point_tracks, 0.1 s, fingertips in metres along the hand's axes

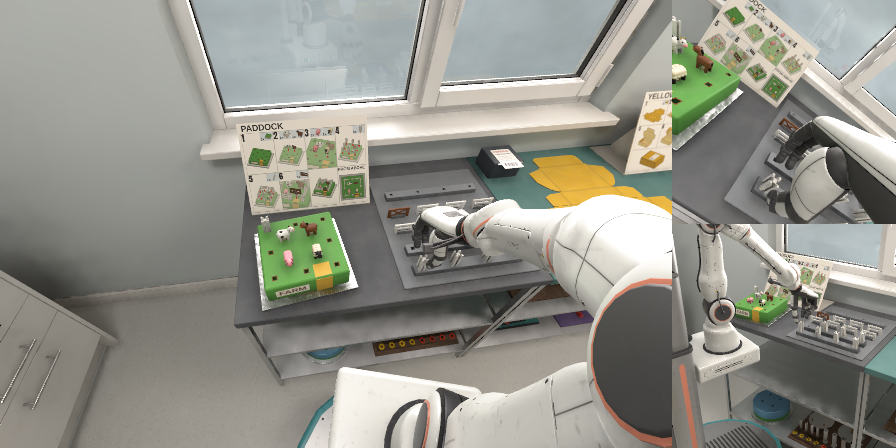R 245 76 774, 1 65 76, -15 -75 64, 47, tips 22 32 177, 34 100 178, 9 100 178, -14 58 93, -30 56 85. Base. Camera 744, 0 -65 -76
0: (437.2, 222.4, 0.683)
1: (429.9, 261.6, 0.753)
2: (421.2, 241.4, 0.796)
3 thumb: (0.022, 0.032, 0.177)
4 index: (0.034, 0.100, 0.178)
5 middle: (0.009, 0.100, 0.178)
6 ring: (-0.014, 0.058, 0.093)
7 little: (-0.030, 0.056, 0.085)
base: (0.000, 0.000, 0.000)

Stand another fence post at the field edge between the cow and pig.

0: (434.8, 227.7, 0.699)
1: (427.3, 264.1, 0.772)
2: (420.0, 246.9, 0.809)
3 thumb: (0.021, 0.037, 0.177)
4 index: (0.034, 0.095, 0.178)
5 middle: (0.009, 0.095, 0.178)
